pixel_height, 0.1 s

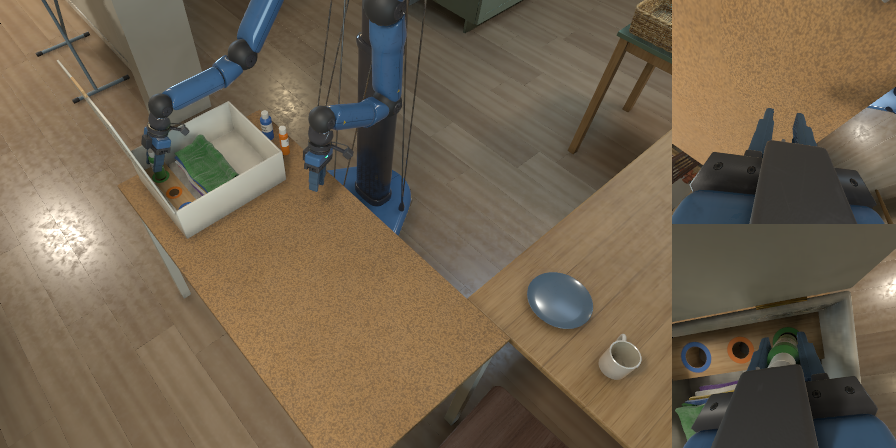R -639 1301 1217, -32 91 -25, -63 -1 77, 37. L -86 1239 1068, -11 97 -24, 42 26 87, 30. Base. Camera 1408, -2 81 59, 100 2 0

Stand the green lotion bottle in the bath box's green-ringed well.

R153163108500500500497 L316183169 B500500500
